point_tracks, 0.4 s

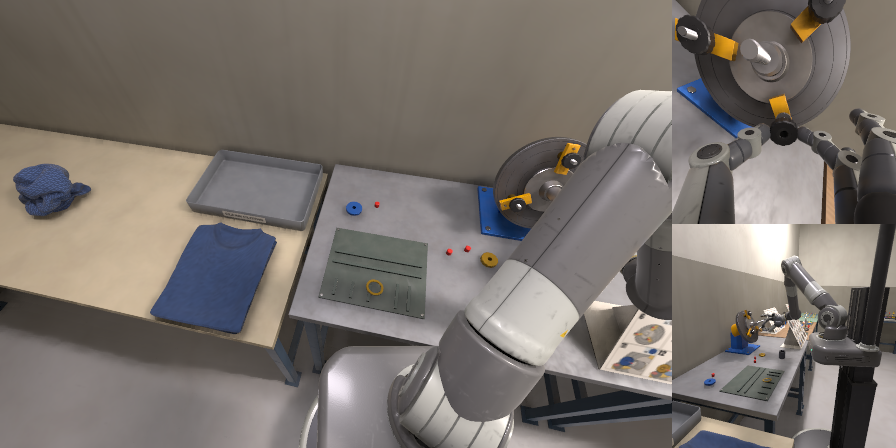R 653 -7 795, 19 -46 86, 76 -49 -43, 33, tips 0 -30 176, 30 94 176, 0 27 178, -30 95 176. Base. Head 0 54. Camera 1694, 0 -59 -81
0: (613.3, 244.7, 0.692)
1: (574.8, 225.4, 0.807)
2: (597.5, 215.4, 0.784)
3: (0.000, -0.030, 0.176)
4: (0.030, 0.094, 0.176)
5: (0.000, 0.027, 0.178)
6: (-0.030, 0.095, 0.176)
base: (0.000, 0.000, 0.000)
head: (-0.001, 0.940)

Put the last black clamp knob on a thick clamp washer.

0: (611.1, 242.4, 0.700)
1: (576.2, 222.3, 0.812)
2: (592.5, 215.1, 0.795)
3: (0.000, -0.019, 0.173)
5: (0.000, 0.009, 0.172)
